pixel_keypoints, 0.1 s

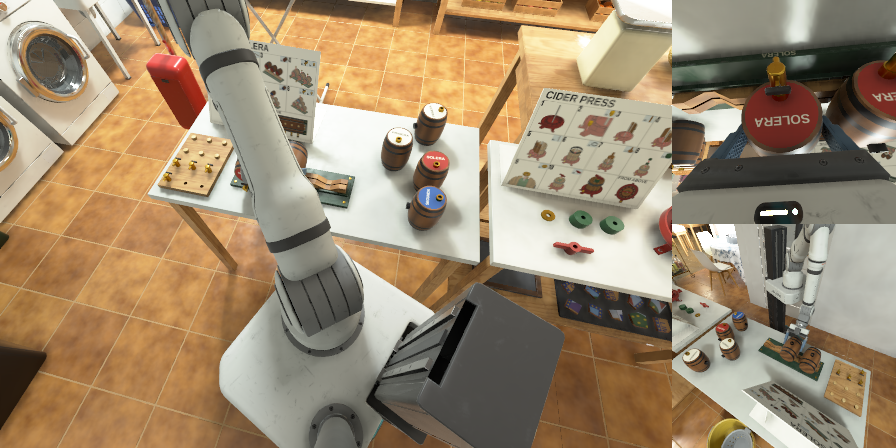R -152 -174 934, 15 -21 97, -97 -19 11, 98. Base. Head -55 61. Camera 833, 0 -48 -87

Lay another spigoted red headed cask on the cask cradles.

R438422513468423512435414511
